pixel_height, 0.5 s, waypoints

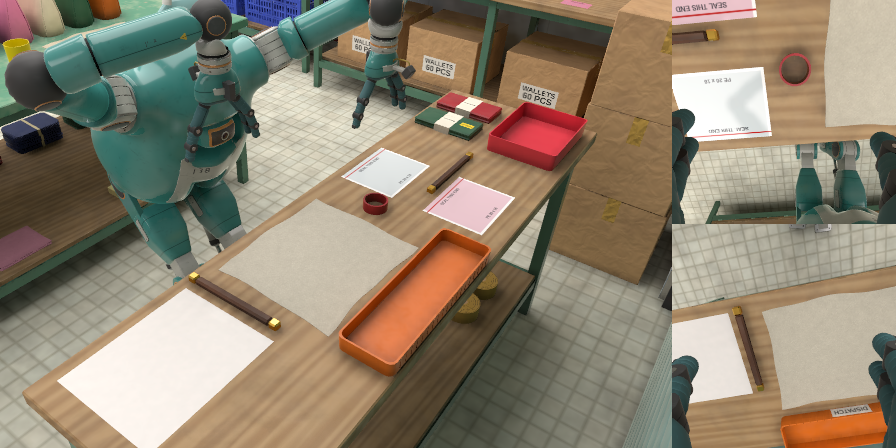R -204 579 1030, 0 100 0, 70 0 72, 126, tips 0 -75 146, 12 74 147, -12 74 147. L 115 622 1260, 0 100 0, -69 0 -72, 126, tips 0 75 145, 12 -74 147, -12 -74 147. Base. Camera 867, 2 60 80, 100 -3 0

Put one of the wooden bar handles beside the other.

R221140288 L378111246 B532428542
